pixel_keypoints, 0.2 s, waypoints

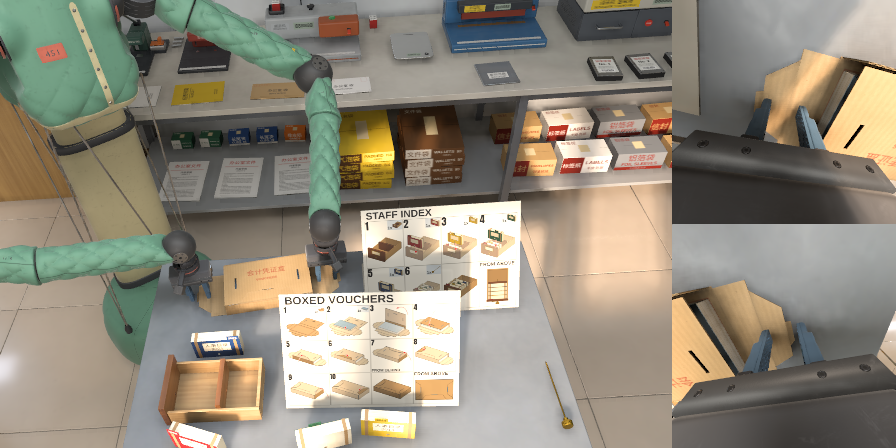R -390 204 1725, 10 69 72, -98 18 -4, 36. L -27 151 1755, 1 70 71, -99 12 -10, 36. Base. Camera 1372, -5 -70 -72

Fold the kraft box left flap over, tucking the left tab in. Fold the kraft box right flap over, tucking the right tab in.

R355565502376602501357608502 L489537504478580503500576504 B500500500
